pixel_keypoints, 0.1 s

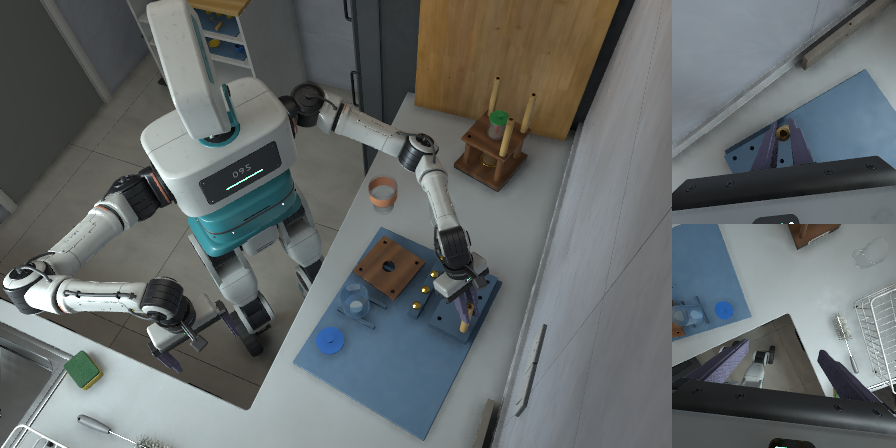R -284 270 1174, 10 53 84, -83 51 -23, 128. L 334 227 1351, 29 72 63, -80 54 -25, 19. Base. Camera 2198, -10 -54 -84

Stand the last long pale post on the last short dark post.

R352652500 L625578482630631485636623481 B500500500
